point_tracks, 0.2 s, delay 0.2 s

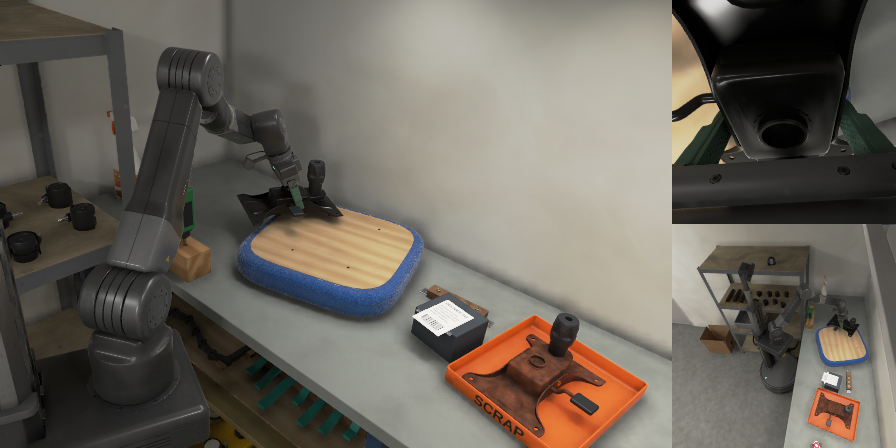R -119 -75 1508, 22 79 57, -38 -47 79, 94. Base. Camera 1711, 9 -88 -47
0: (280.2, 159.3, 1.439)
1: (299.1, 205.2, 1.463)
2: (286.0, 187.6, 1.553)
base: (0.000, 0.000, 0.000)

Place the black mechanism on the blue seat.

0: (300.8, 166.4, 1.388)
1: (322.3, 209.8, 1.432)
2: (299.2, 194.7, 1.500)
